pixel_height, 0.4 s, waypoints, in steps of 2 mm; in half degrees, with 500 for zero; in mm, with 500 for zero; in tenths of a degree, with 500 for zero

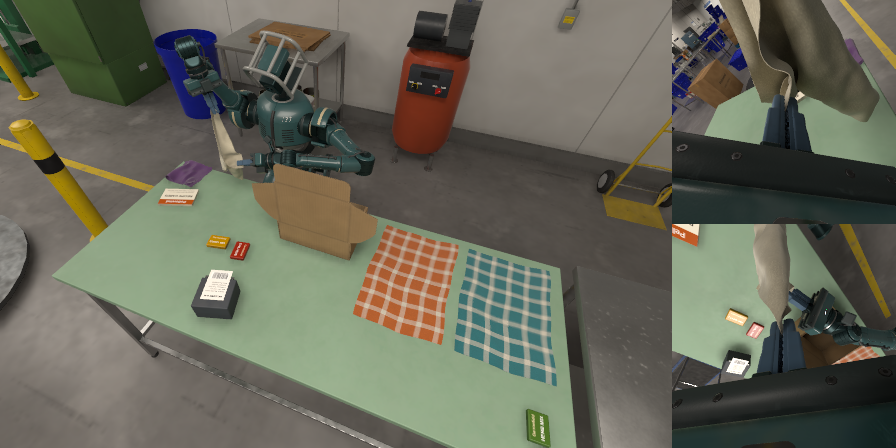R -424 617 1115, 20 98 -8, 77 -11 62, 2. L -366 832 1085, -96 23 16, 27 70 65, 2. Base. Camera 1857, 2 74 68, 100 -2 0

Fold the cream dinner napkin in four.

R211111617507532498498 L242161519507492488498 B500500500
